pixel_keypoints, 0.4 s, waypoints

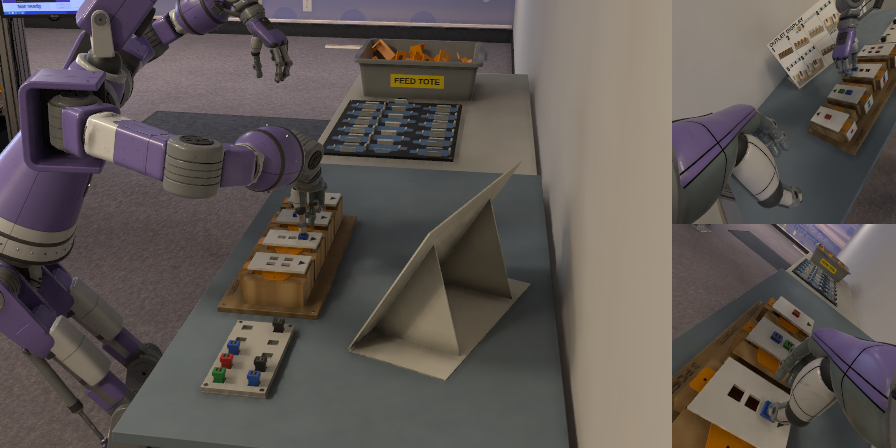R -65 1 1896, 0 92 39, 17 -38 91, 28, tips 15 25 124, 24 68 125, 6 68 125, -10 41 66. L -164 -368 2212, 0 92 39, -81 -23 54, 48, tips 15 -15 125, 24 -78 125, 6 -79 125, -10 -40 67. Base. Camera 843, 0 -92 -39

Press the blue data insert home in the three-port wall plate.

R466413489464500491469488488t500501500i500500501m500499500r500500500 L431203500421273501445279499t500500500i500500500r500500500 B501500500
